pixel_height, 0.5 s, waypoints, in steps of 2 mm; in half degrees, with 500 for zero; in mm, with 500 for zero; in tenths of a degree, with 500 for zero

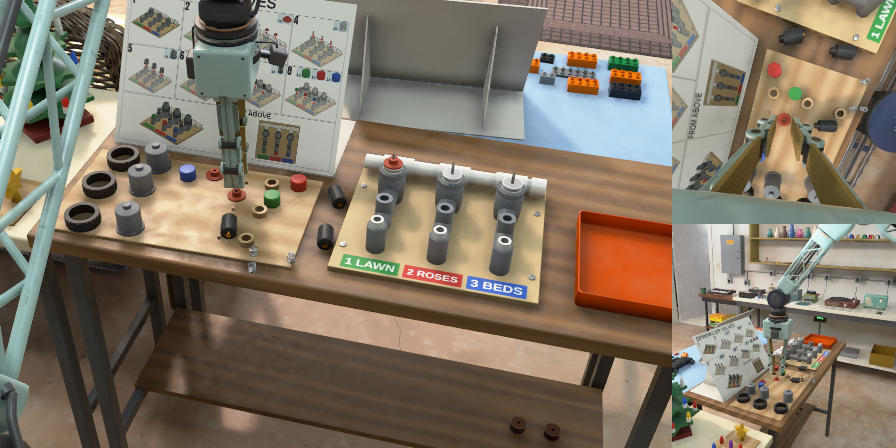R -143 796 1112, 0 100 0, -5 0 -100, 29. Base. Camera 1662, 2 63 77, 100 -3 0

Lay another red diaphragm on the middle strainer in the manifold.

R235182418500500500500 B500500500
